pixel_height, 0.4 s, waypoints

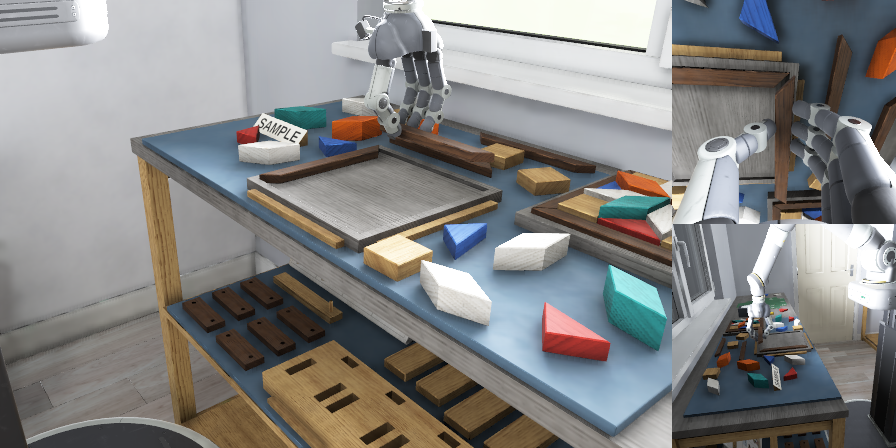R 111 278 1000, 6 100 4, 79 -7 61, 19, tips 0 -23 176, 30 19 178, 0 20 178, -30 20 178. Base. Camera 375, 0 42 91, 100 0 0

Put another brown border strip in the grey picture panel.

R403122095500500500485t500509497i500494498m500497499r500495499 B500500500
